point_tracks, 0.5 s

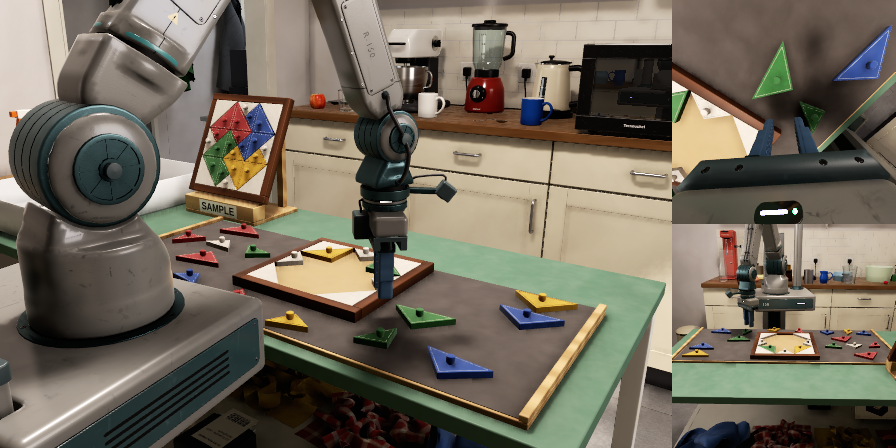R 70 91 892, 0 96 29, 8 29 -95, 30. Base. Camera 423, 0 -96 -29
0: (383.6, 206.1, 0.857)
1: (379.5, 277.7, 0.916)
2: (384.8, 290.8, 0.869)
base: (0.000, 0.000, 0.000)

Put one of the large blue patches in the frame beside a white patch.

0: (443.2, 236.8, 0.755)
1: (437.6, 315.5, 0.813)
2: (440.0, 332.4, 0.766)
